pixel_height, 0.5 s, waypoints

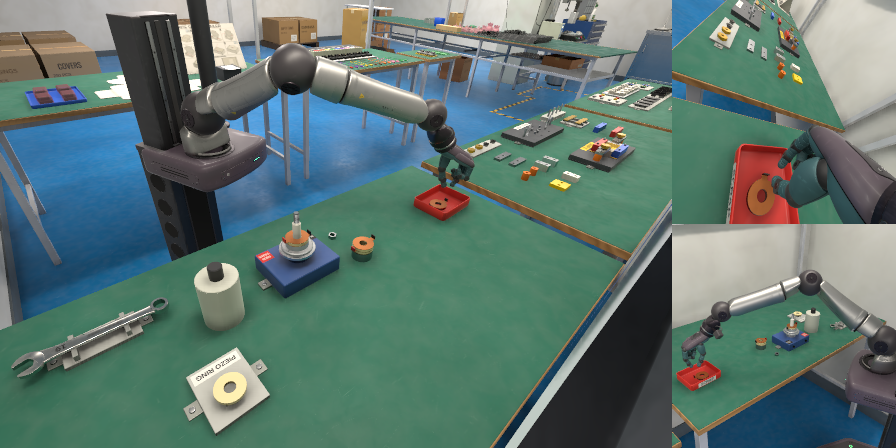R 352 469 886, 0 100 0, 97 0 23, 5, tips 16 31 124, 16 58 124, 6 43 74, -10 40 66, -21 39 59. Base. Camera 542, 2 58 82, 100 -4 0

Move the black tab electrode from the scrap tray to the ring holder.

R448189050500463500501t499500501i499504501m500500501r500500501l500500501 B500500500
